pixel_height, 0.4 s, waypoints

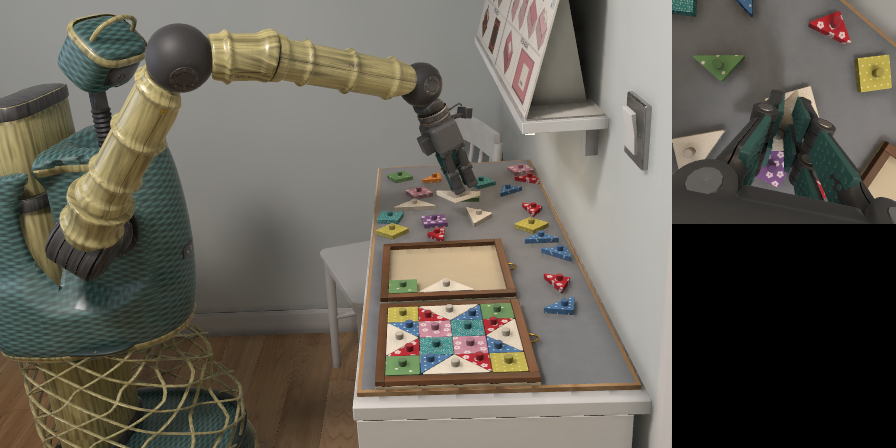R 218 540 1534, 34 94 9, 25 0 -97, 12. Base. Camera 629, -3 37 93, 100 9 0

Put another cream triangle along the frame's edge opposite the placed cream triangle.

R450205088500483500488
